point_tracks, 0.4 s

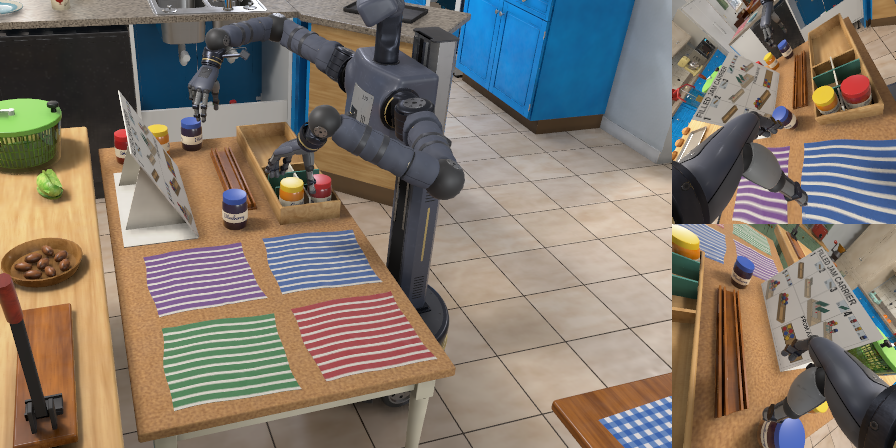R -394 -347 2199, -5 86 51, -32 47 -82, 84, tips 15 -3 125, 24 96 126, 6 96 125, -10 40 66, -21 39 60. L -98 -108 1745, -5 85 52, 70 40 -59, 96, tips 15 12 123, 21 -106 124, 4 -106 125, -13 -107 122, -28 -104 102. Base. Camera 1035, 5 -85 -52
0: (206.0, 73.4, 2.138)
1: (215.3, 105.1, 2.242)
2: (199.6, 116.8, 2.156)
3: (0.015, -0.003, 0.125)
4: (0.024, 0.096, 0.126)
5: (0.006, 0.096, 0.125)
6: (-0.010, 0.040, 0.066)
7: (-0.021, 0.039, 0.060)
10: (296.4, 134.1, 1.683)
11: (311.2, 187.9, 1.711)
12: (279.7, 170.5, 1.780)
13: (0.015, 0.012, 0.123)
14: (0.021, -0.106, 0.124)
15: (0.004, -0.106, 0.125)
16: (-0.013, -0.107, 0.122)
17: (-0.028, -0.104, 0.102)
base: (0.000, 0.000, 0.000)

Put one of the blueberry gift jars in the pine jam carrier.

0: (189.5, 66.0, 2.200)
1: (199.2, 97.1, 2.305)
2: (183.3, 108.2, 2.220)
5: (0.006, 0.097, 0.125)
6: (-0.010, 0.040, 0.065)
10: (296.3, 134.2, 1.683)
11: (311.2, 187.9, 1.711)
12: (279.7, 170.6, 1.780)
